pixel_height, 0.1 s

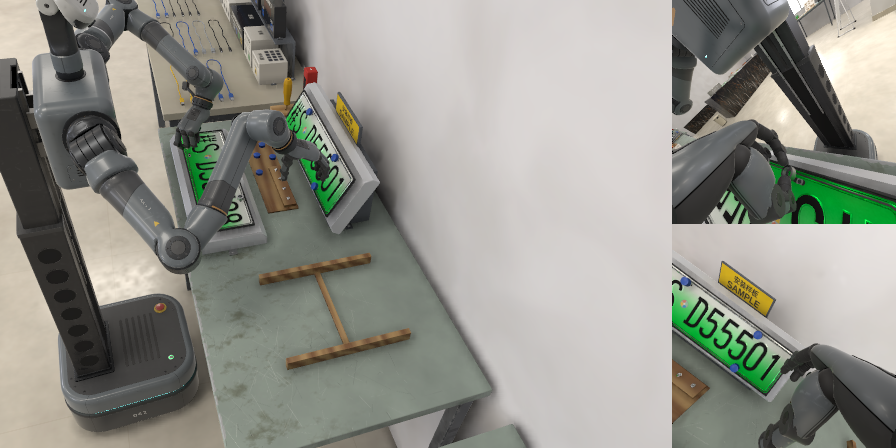R -7 943 1180, -3 100 9, 92 -1 38, 80, tips 17 -2 124, 28 95 125, 6 95 125, -17 95 121. L -375 1113 1483, -2 100 -4, 40 5 91, 5, tips 17 -30 108, 25 -58 109, 6 -43 66, -13 -41 59. Base. Camera 1209, 6 69 72, 100 -9 0

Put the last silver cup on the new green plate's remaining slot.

R301172266500500500499t500500500i500500500m500500500r500500500 L188147093501500499495t501496499i500503498m500500500r500500500 B500500500
